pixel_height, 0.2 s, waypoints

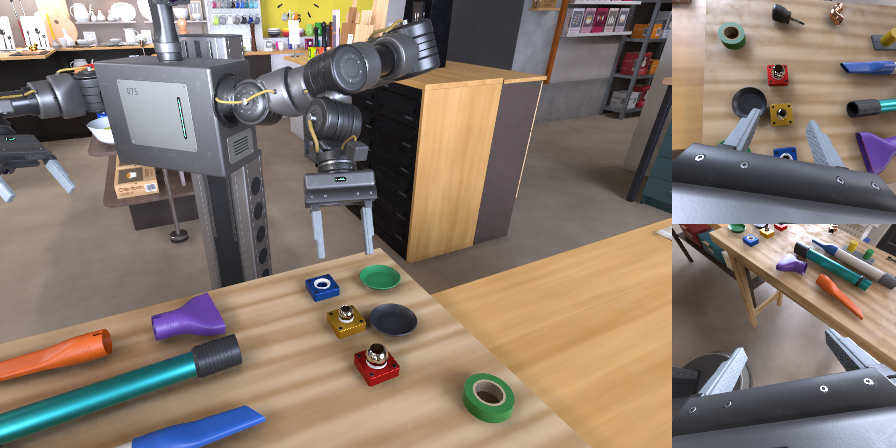R -566 301 706, 65 65 -38, -27 -26 -93, 110. L 13 332 536, 9 81 -58, -99 1 -15, 65. Camera 458, 0 47 88, 100 0 0

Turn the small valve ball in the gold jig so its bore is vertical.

R040189157 L344280087504531496474
